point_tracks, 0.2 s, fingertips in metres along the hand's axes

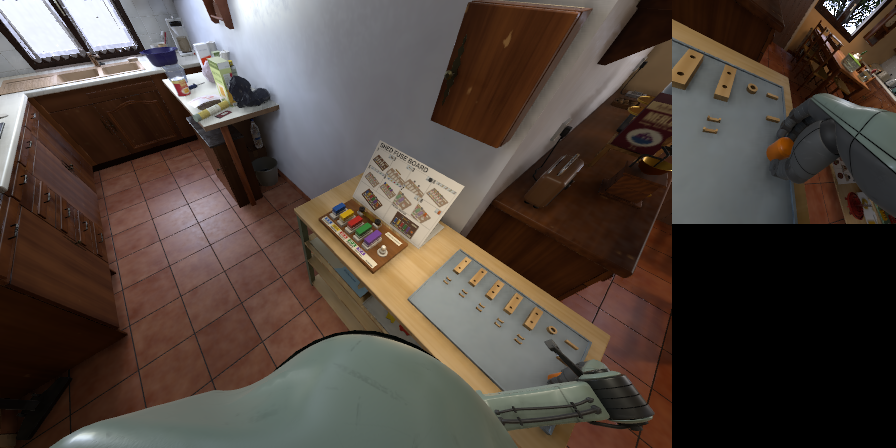R 629 431 620, 0 65 76, 97 -18 15, 38, tips 19 27 148, 31 85 150, 8 84 150, -14 49 80. Base. Camera 1614, 0 -65 -76
0: (601.0, 372.3, 0.529)
1: (553.5, 381.7, 0.616)
2: (570.6, 375.7, 0.625)
3 thumb: (0.019, 0.027, 0.148)
4 index: (0.031, 0.085, 0.150)
5 middle: (0.008, 0.084, 0.150)
6 ring: (-0.014, 0.049, 0.080)
base: (0.000, 0.000, 0.000)

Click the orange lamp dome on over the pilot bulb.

0: (601.0, 372.3, 0.529)
1: (554.6, 381.3, 0.616)
2: (569.5, 376.1, 0.624)
3 thumb: (0.019, 0.030, 0.148)
4 index: (0.031, 0.080, 0.150)
5 middle: (0.008, 0.078, 0.150)
6 ring: (-0.014, 0.049, 0.079)
